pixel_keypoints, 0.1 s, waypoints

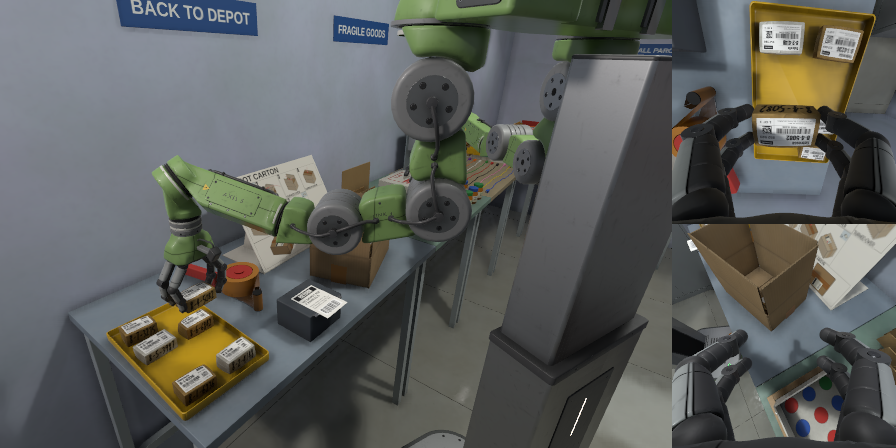R 285 -153 1294, -66 75 2, -41 -39 82, 80, tips 19 -48 147, 18 48 147, -18 48 147, -18 -48 146. L -299 148 800, -3 91 42, -59 32 -74, 70, tips 18 44 146, 18 -41 146, -18 -41 147, -18 44 146. Base. Camera 614, 3 -91 -41

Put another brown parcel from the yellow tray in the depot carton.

R603394500588438503573428497t499500500i500500499m500500500r500500501 L363502512355588519385568503t500491499i500513499m500513499r500486499 B500500500
